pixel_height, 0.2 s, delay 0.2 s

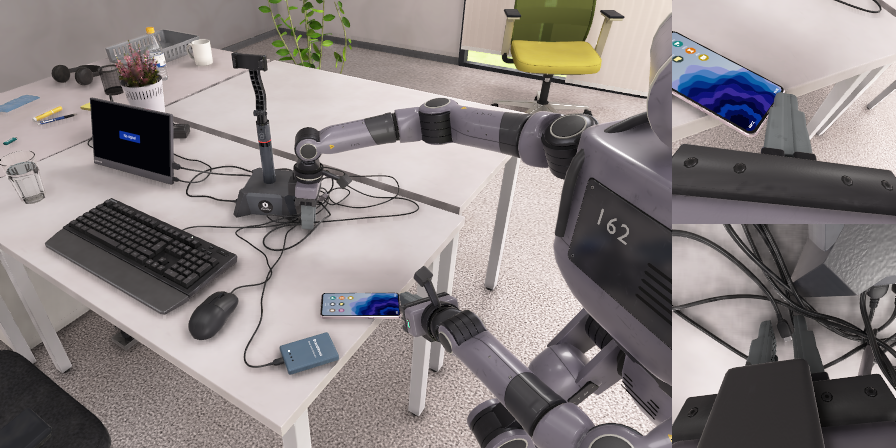R -92 736 1061, -6 100 1, 11 -1 99, 21. L 116 732 767, -32 44 84, 93 -1 36, 0. Camera 752, -2 58 82, 100 3 0

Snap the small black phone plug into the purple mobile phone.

R308220014500500500479 L406300020
